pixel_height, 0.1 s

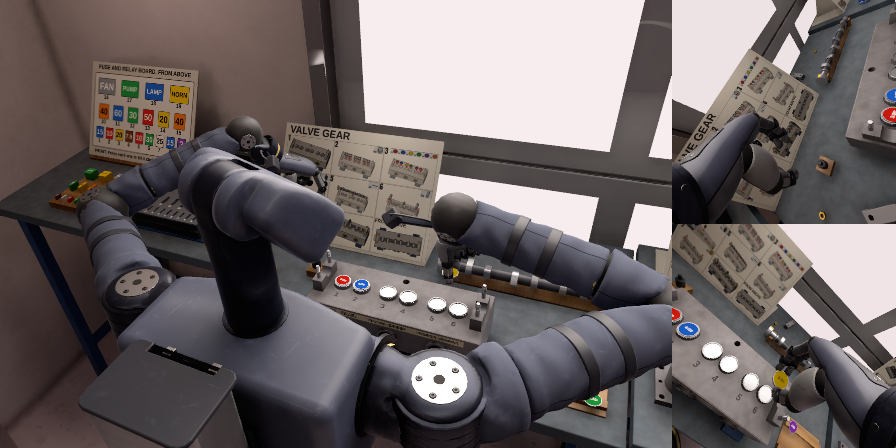R 155 675 775, 1 100 0, 28 0 96, 24, tips 15 28 124, 24 66 126, 6 67 125, -10 43 57, -22 41 52. L -125 673 1032, -1 100 0, -90 -1 -43, 40, tips 14 -19 124, 24 -75 125, 6 -74 125, -10 -40 66, -21 -39 60. Base. Camera 874, -5 58 81, 100 8 0

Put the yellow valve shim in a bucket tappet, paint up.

R421265196500500500485t501509498i499496498m500496499r500500500l500499500 L304202201500500500501t500500500i500500500m500500500r500500500l500500500
